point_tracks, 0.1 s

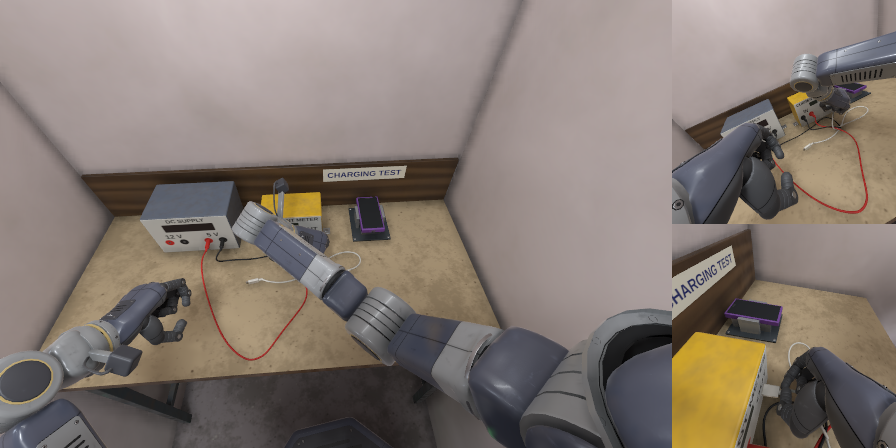R -67 53 782, -11 22 97, 98 20 7, 0, tips 16 42 104, 19 54 110, 6 45 63, -10 43 56, -22 41 51. L -272 165 534, 30 43 85, 3 89 -46, 11, tips 18 -29 106, 18 -65 108, 6 -44 74, -10 -40 66, -21 -39 60. Base. Camera 672, 0 -65 -76
0: (311.4, 234.5, 0.665)
1: (306.3, 242.1, 0.781)
2: (313.6, 243.5, 0.782)
3: (0.016, 0.042, 0.104)
4: (0.019, 0.054, 0.110)
5: (0.006, 0.045, 0.063)
6: (-0.010, 0.043, 0.056)
7: (-0.022, 0.041, 0.051)
10: (126.6, 299.6, 0.432)
11: (184.5, 322.1, 0.527)
12: (187.9, 304.8, 0.541)
13: (0.018, -0.029, 0.106)
14: (0.018, -0.065, 0.108)
15: (0.006, -0.044, 0.074)
16: (-0.010, -0.040, 0.066)
17: (-0.021, -0.039, 0.060)
base: (0.000, 0.000, 0.000)

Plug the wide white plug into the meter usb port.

0: (311.5, 234.0, 0.667)
1: (306.3, 241.7, 0.782)
2: (313.8, 243.2, 0.783)
3: (0.019, 0.051, 0.100)
4: (0.022, 0.040, 0.100)
6: (-0.010, 0.043, 0.057)
7: (-0.021, 0.041, 0.051)
10: (127.4, 298.3, 0.435)
11: (184.9, 321.0, 0.529)
12: (188.3, 303.9, 0.543)
13: (0.018, -0.028, 0.107)
